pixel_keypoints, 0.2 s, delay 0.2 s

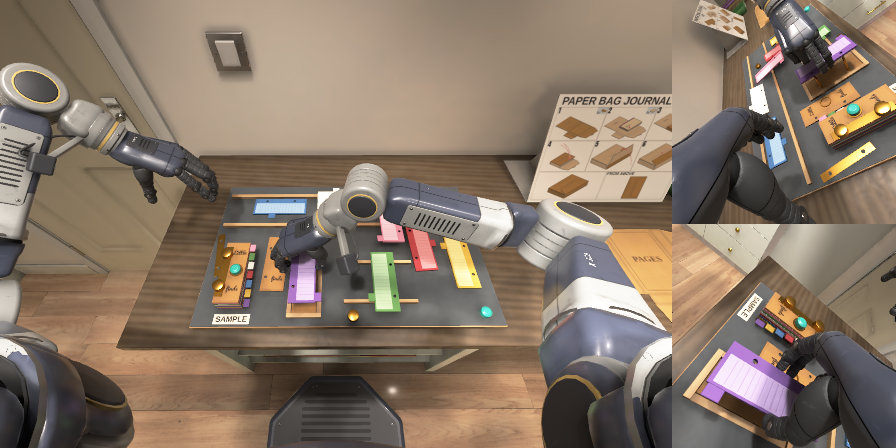R -69 87 564, 0 59 81, -100 1 0, 49, tips 15 15 124, 24 79 125, 7 79 125, -10 41 57, -22 41 52. L -312 -55 547, 0 59 81, -100 7 -5, 96, tips 15 12 123, 21 -106 124, 4 -106 125, -13 -107 122, -28 -104 102. Base. Head 0 54. Camera 1478, 0 -58 -81

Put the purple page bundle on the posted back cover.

R459515509480563506454563507t501509499i500496500m500497499r500500500l500500500 L313386500317461500375455500 B500500500
